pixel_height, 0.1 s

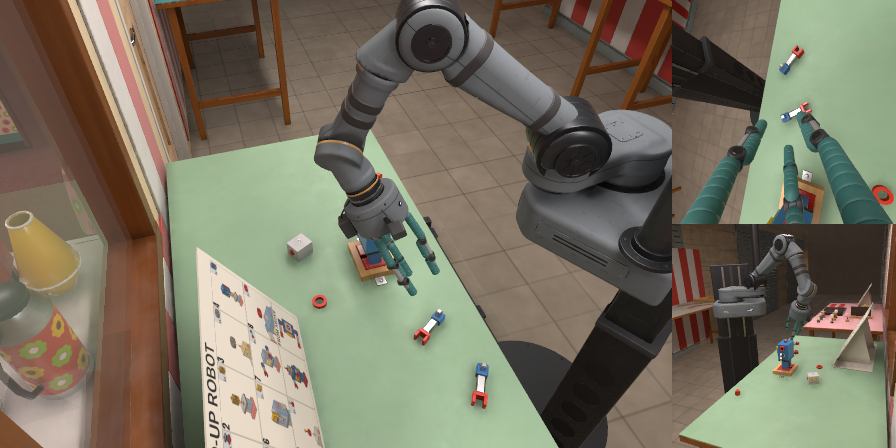R 134 742 602, 48 85 -21, -42 1 -91, 54. Base. Camera 881, -2 71 71, 100 3 0

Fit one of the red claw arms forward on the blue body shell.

R415287133515475491500 B500500500
